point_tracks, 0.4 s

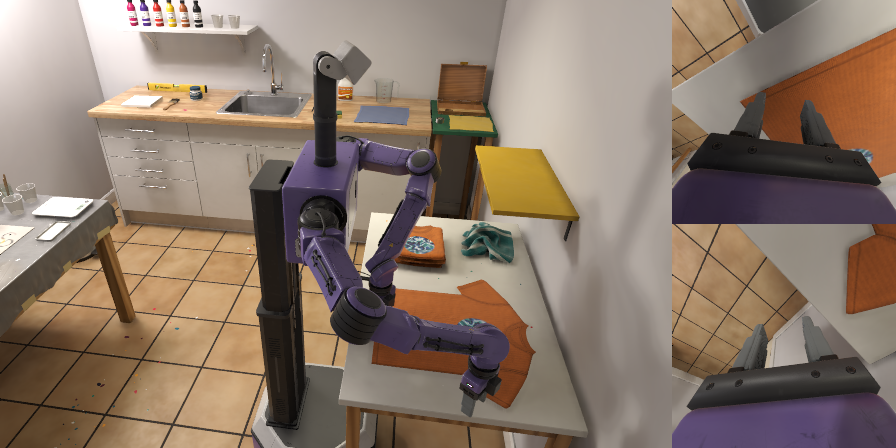R 343 445 1146, 0 85 53, 71 -37 60, 50. L 130 297 1422, 0 85 53, 70 -38 60, 50. Base. Camera 1094, 0 -85 -53
0: (480.7, 368.9, 1.082)
1: (465.1, 410.4, 1.125)
2: (480.1, 393.3, 1.167)
10: (379.0, 288.9, 1.359)
11: (384.4, 313.3, 1.443)
12: (369.6, 324.8, 1.401)
base: (0.000, 0.000, 0.000)

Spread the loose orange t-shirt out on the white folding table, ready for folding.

0: (480.6, 368.8, 1.082)
1: (465.0, 410.3, 1.125)
2: (480.0, 393.2, 1.167)
10: (378.9, 288.9, 1.359)
11: (384.3, 313.3, 1.444)
12: (369.5, 324.7, 1.401)
base: (0.000, 0.000, 0.242)
